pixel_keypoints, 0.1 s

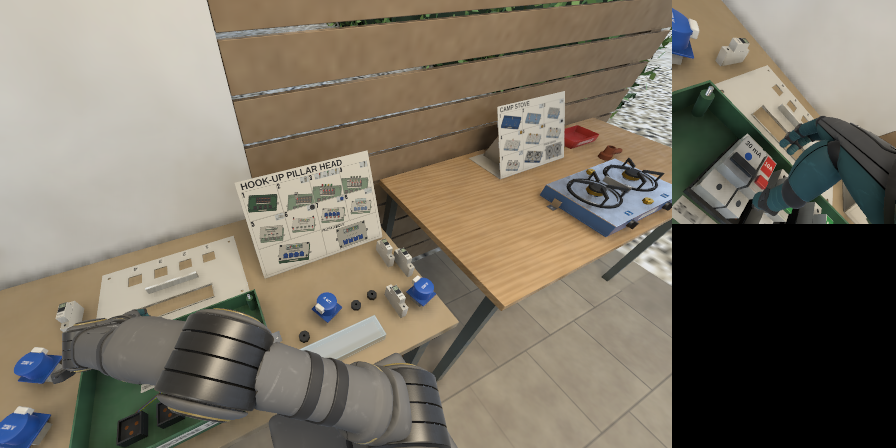R -431 257 633, 2 72 70, -42 -63 66, 60, tips 13 3 105, 18 75 106, 3 75 105. Base. Camera 731, 0 -71 -70

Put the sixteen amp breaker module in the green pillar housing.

R290610499315681493319628503t500497500i500503500m500503500 B500500500
